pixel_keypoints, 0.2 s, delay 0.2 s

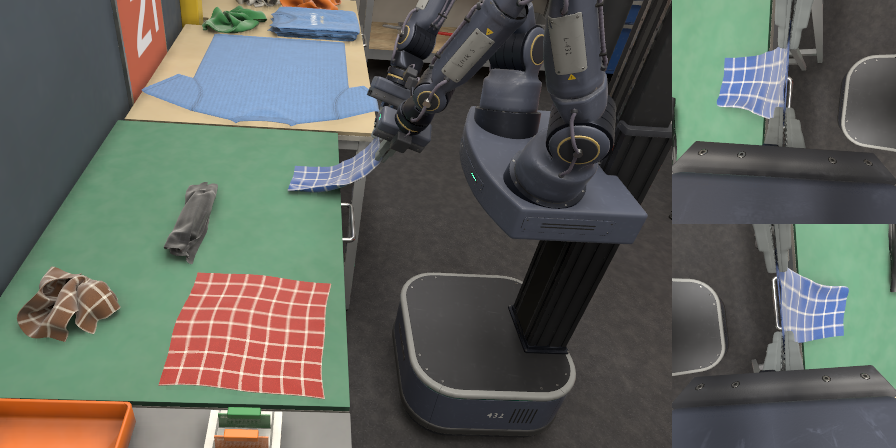R 99 -212 1246, -37 90 22, -91 -31 -26, 3. L 102 -152 1168, -37 44 82, 92 31 25, 2. Base. Camera 1443, 7 -79 -61

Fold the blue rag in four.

R545280490534358493528355495 L552336490536390492529387494 B500500500
